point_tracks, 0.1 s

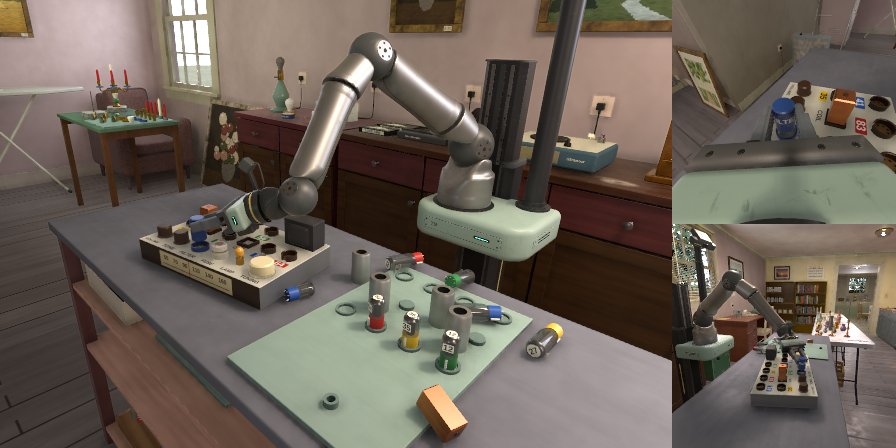R -281 -2 915, -93 23 28, 19 -36 91, 30. Base. Camera 460, 2 -93 -37
0: (250.6, 208.3, 0.881)
1: (194.5, 226.7, 0.892)
2: (205.7, 218.0, 0.937)
base: (0.000, 0.000, 0.000)

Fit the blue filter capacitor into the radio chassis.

0: (250.8, 209.6, 0.882)
1: (198.0, 225.1, 0.906)
2: (202.7, 221.5, 0.925)
